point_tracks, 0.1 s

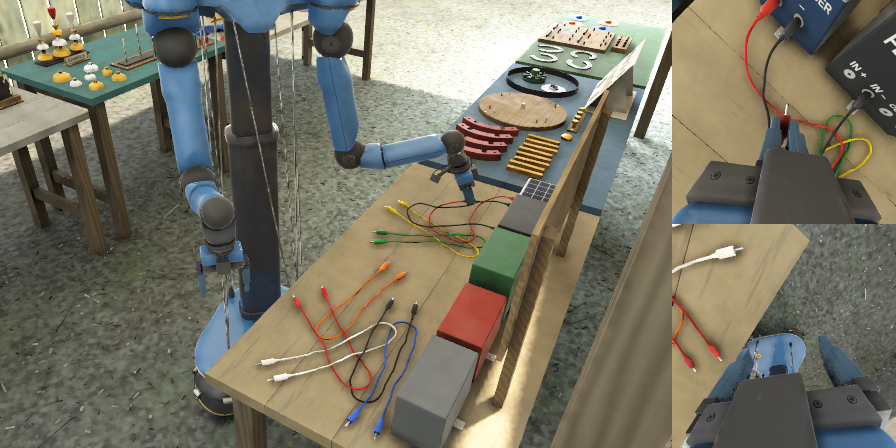R -274 157 1419, -4 82 57, -96 12 -24, 94. L 438 -83 1887, 36 75 55, 6 57 -82, 12. Base. Camera 1079, 4 -82 -57
0: (220.1, 248.0, 1.351)
1: (247.0, 283.3, 1.433)
2: (200.4, 290.2, 1.406)
10: (459.9, 168.4, 1.821)
11: (469.9, 200.5, 1.874)
12: (467.4, 195.2, 1.900)
base: (0.000, 0.000, 0.000)

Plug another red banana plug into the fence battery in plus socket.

0: (220.0, 248.0, 1.351)
1: (247.0, 283.3, 1.433)
2: (200.3, 290.3, 1.406)
10: (470.2, 171.3, 1.808)
11: (479.1, 204.8, 1.855)
12: (479.3, 201.5, 1.871)
